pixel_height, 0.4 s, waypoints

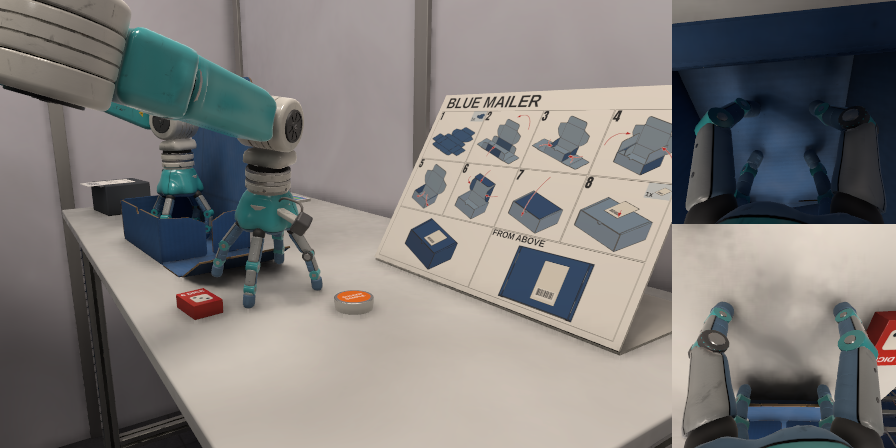R -102 225 710, -8 99 13, -98 -11 16, 126, tips 0 -73 123, 72 0 123, 0 70 124, -70 0 124. L -302 229 1012, 0 100 0, 25 0 97, 75, tips 0 44 123, 42 0 123, 0 -45 123, -44 0 123. Base. Camera 244, 0 21 98, 100 2 0

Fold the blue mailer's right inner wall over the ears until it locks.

R256264029516500511500t500501500i500500500m500503499r496500498 L182236005501500500505t500500500i505500501m500496501r504500500 B500500500
